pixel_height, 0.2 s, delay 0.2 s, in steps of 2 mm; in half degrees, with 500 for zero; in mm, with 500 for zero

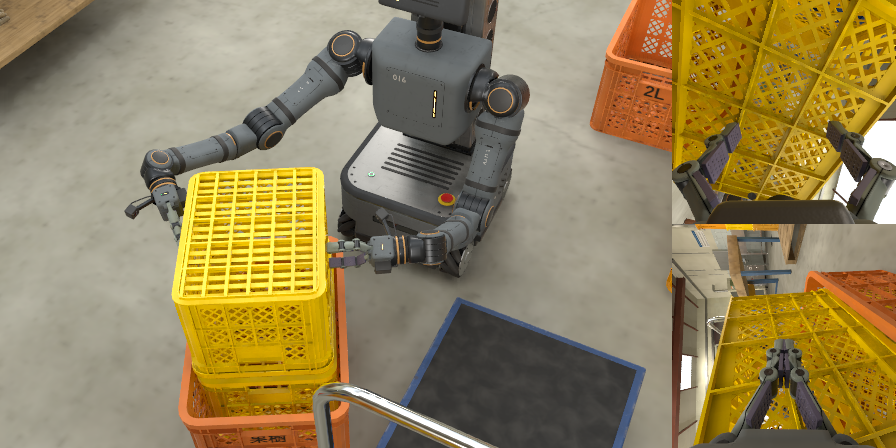R -394 1260 1135, 36 22 -91, -1 97 24, 0. L -70 1270 1100, -100 2 -5, 0 -91 -41, 106. Camera 1737, -3 73 69, 100 4 0

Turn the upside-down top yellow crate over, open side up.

R186237253499495498500 L321246247499499501500
